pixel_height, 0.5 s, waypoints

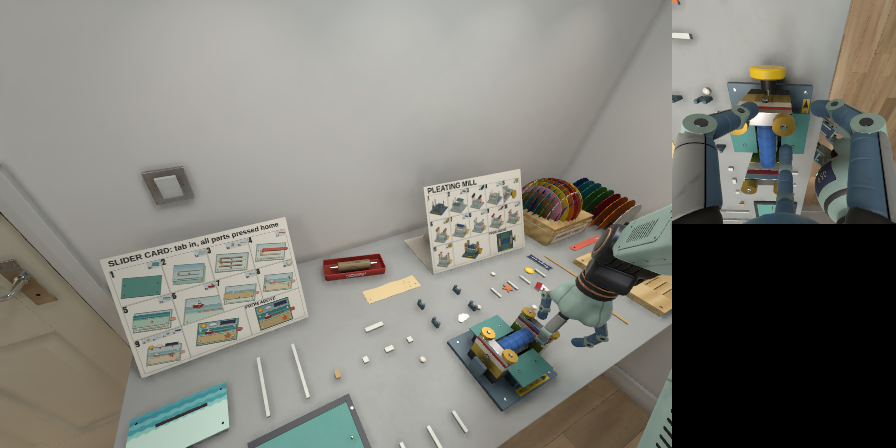R 494 543 315, 1 100 1, -8 1 -100, 67, tips 0 -41 146, 38 20 146, -34 22 146. Base. Camera 668, 0 60 80, 100 0 0

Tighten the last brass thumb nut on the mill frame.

R554328133500500500503t500498500i500501501m497500500 B500500500
